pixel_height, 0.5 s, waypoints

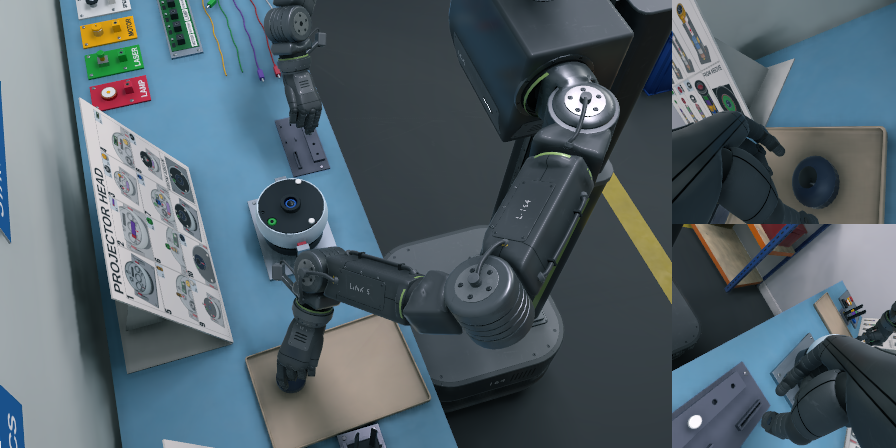R -67 1112 976, -18 98 -8, 49 2 -87, 9, tips 13 24 105, 13 55 106, 5 36 62, -9 33 56, -18 33 50. L -72 1147 474, 0 100 0, 39 0 92, 41, tips 12 -3 105, 13 -76 105, 5 -37 62, -8 -33 56, -18 -33 50. Base. Camera 1202, 0 83 55, 100 0 0

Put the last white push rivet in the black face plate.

R305117060496485501500t500500500i500500500m500500500r500500500l500500500 L294365053500500500501t500500500i500499500m500500500r500500500l500500500 B500500500
